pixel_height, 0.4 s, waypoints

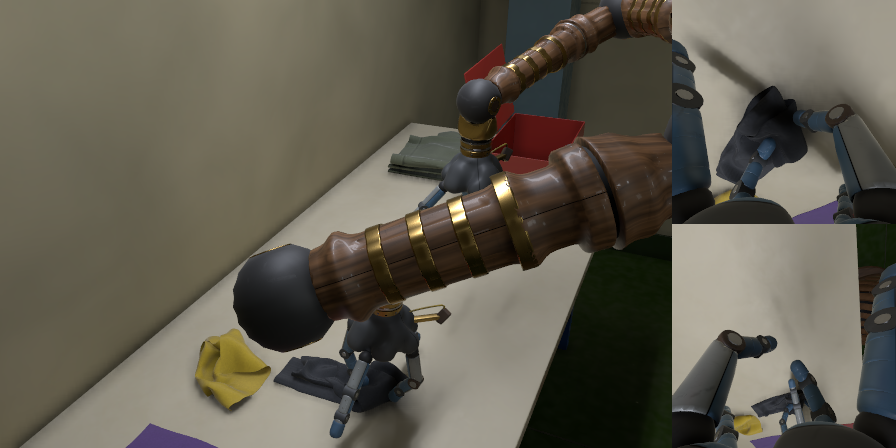R 248 691 1223, 0 100 -1, -3 -1 -100, 35, tips 0 -27 179, 143 0 160, 0 27 179, -143 0 161. L 44 845 948, -6 100 4, 84 7 -53, 43, tips 0 31 179, 143 0 160, 0 -31 178, -146 0 158. Base. Camera 870, -2 47 88, 100 4 0

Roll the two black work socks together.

R469233179i504500496r496500496 L375384024500500499485t500490500i503500497m500507501r500500500 B500500500
